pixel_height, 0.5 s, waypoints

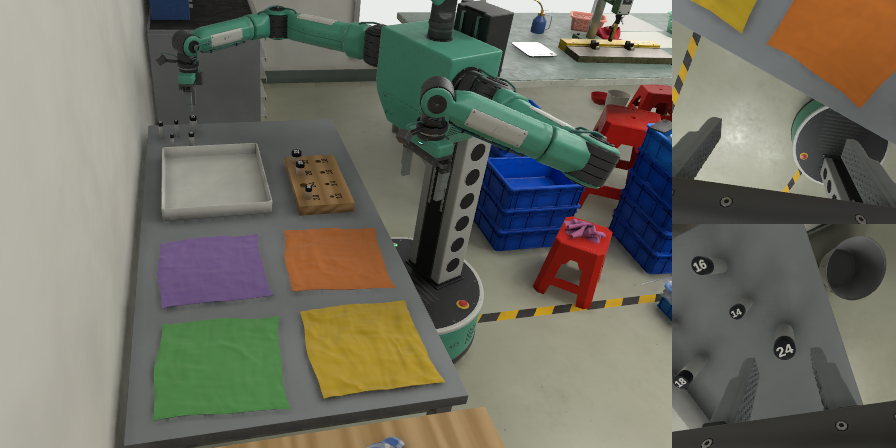R -437 835 1866, 0 100 0, 0 0 100, 47. L 240 680 1167, -1 100 0, -53 -1 85, 110. Base. Camera 938, 4 57 82, 100 -6 0

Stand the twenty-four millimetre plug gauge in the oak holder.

R191119048500500500497 L421181258
